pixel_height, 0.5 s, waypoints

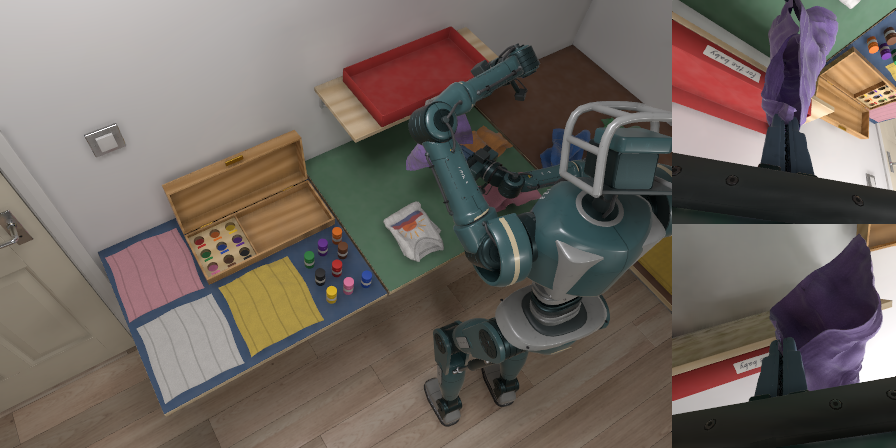R 382 1279 1103, -70 4 71, -71 0 -70, 2. L 357 1052 1098, -49 81 34, -58 -1 -82, 2. Base. Camera 1570, 2 84 54, 100 -2 0

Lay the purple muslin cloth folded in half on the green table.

R459148301491501492499 L460090516496524496499 B500500500
